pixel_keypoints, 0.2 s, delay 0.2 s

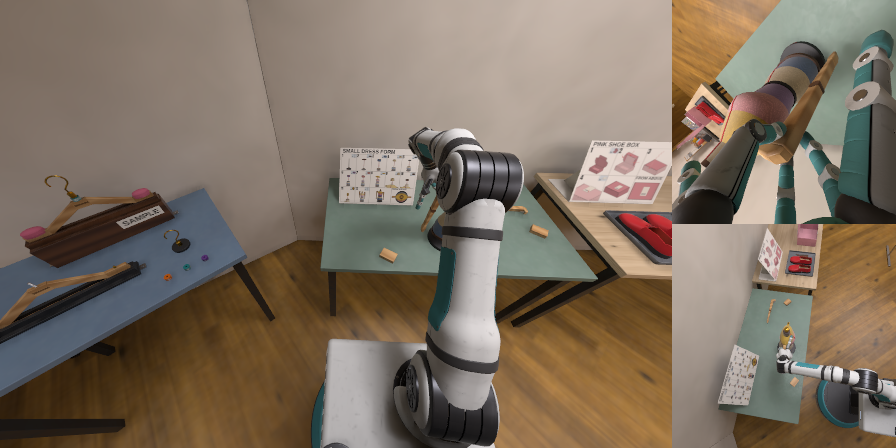R 420 -131 874, 57 52 63, -3 -76 65, 25, tips 0 -9 147, 110 -36 132, 15 23 155, -11 22 154, -112 -37 129. Base. Camera 897, 0 -65 -76

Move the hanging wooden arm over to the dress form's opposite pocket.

R599409477609444484607437474t500523483i503499497m496483495r501486496l500500500 B500500500
